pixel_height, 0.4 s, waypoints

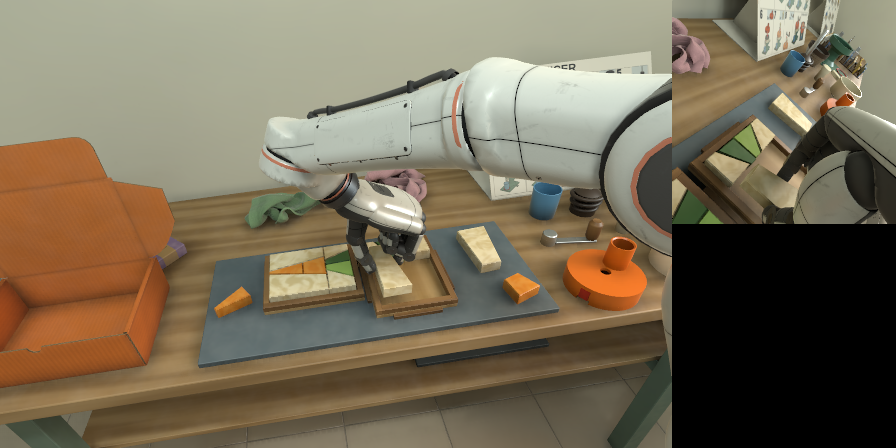R 47 490 543, 0 100 1, 95 0 31, 17, tips 21 39 177, 22 92 178, 10 64 89, -14 60 80, -31 59 72. Base. Camera 571, -5 59 80, 100 8 0

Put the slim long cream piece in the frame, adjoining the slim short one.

R384260078498502499485t502518496i502483495m500499500r500500500l501499500 B500500500
